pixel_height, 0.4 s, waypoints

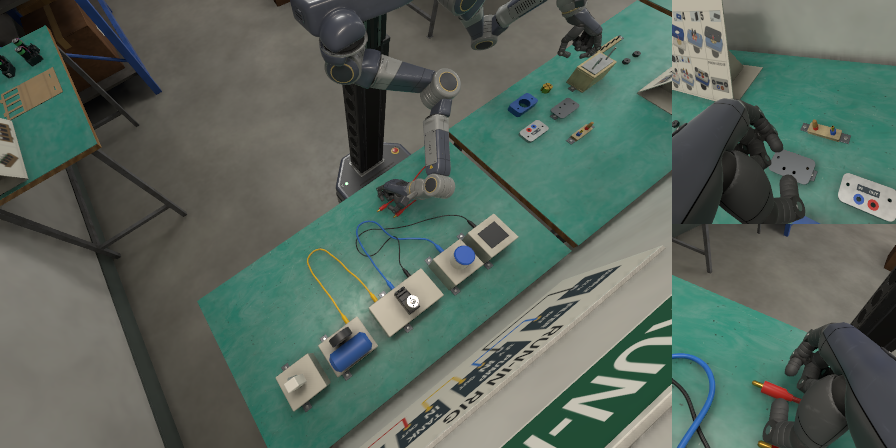R 67 974 464, -30 93 -22, -60 -1 80, 14, tips 17 26 106, 17 67 107, 7 44 74, -10 41 66, -21 39 59. L 678 775 854, -8 93 -36, -98 0 20, 14, tips 17 -26 107, 17 -67 108, 6 -43 74, -10 -40 66, -22 -39 59. Base. Camera 1004, -10 92 38, 99 11 0

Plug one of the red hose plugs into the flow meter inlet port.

R383205012500500499501t499500500i499500500m500500500r500500500l500500500 L572058229500500500499t500500500i499500501m500500500r500500500l500500500
